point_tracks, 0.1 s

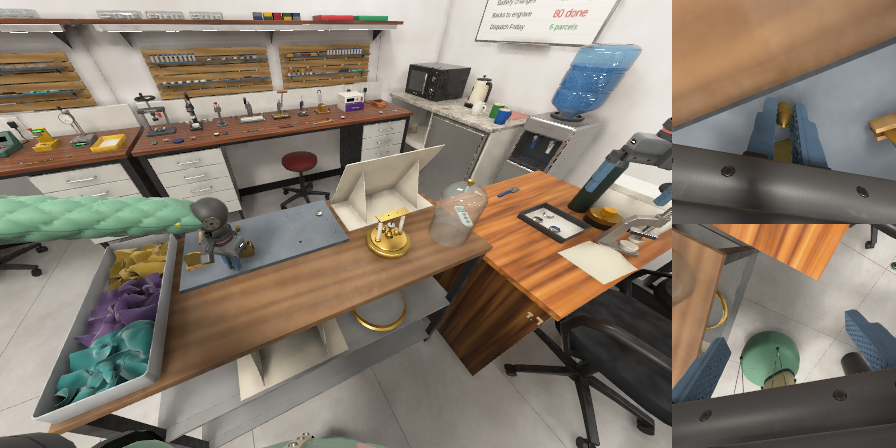R 659 -72 510, 0 75 66, 89 31 -35, 110. L -323 132 711, 0 75 66, -97 -15 17, 15. Base. Head 4 41. Camera 606, 0 -75 -66
0: (678.4, 138.9, 0.430)
1: (588.2, 184.4, 0.532)
2: (664.7, 199.2, 0.487)
10: (220.6, 237.9, 0.632)
11: (228.4, 263.6, 0.714)
12: (238.2, 265.6, 0.708)
base: (0.000, 0.000, 0.000)
head: (0.068, 0.715)

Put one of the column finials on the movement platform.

0: (678.6, 138.9, 0.430)
1: (588.3, 184.4, 0.532)
2: (664.8, 199.2, 0.487)
10: (217.3, 231.2, 0.615)
11: (226.8, 258.5, 0.696)
12: (234.8, 260.1, 0.692)
